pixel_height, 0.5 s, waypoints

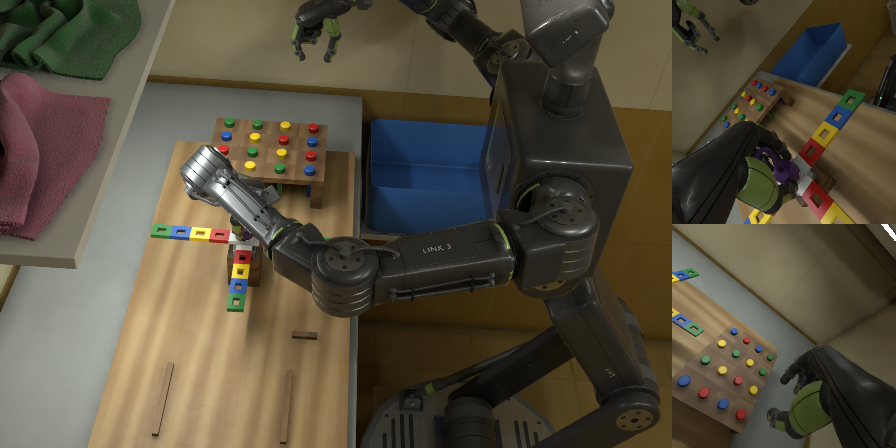R 10 883 1458, 0 100 0, -100 0 3, 21, tips 15 21 125, 15 72 125, 6 43 74, -10 40 66, -21 39 59. L -99 1022 1097, -1 100 -2, -38 -2 -93, 26, tips 14 -27 123, 21 -67 125, 4 -69 125, -13 -64 121, -28 -66 110. Base. Camera 1161, 4 67 74, 100 -6 0

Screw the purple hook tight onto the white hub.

R314054279500500500500t500500499i500500500m500500501r500500500l500500500 L247226140501403501516t501509501i500492501m500493501r500489500l500488500 B500500500
